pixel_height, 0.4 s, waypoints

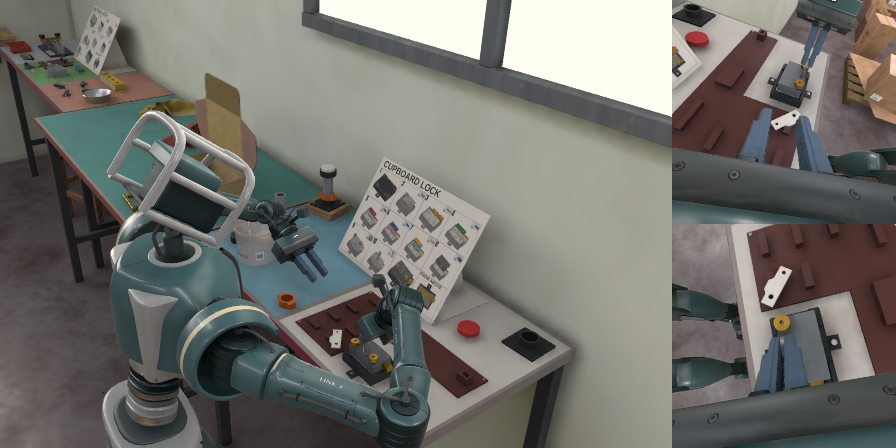R 87 928 1171, -33 82 47, 82 1 57, 4. L -28 869 1344, 61 50 -61, -70 -1 -71, 27. Base. Camera 1024, 1 48 88, 100 -2 0

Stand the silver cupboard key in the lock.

R364340087500499500515 L317273155501501501500 B499500500
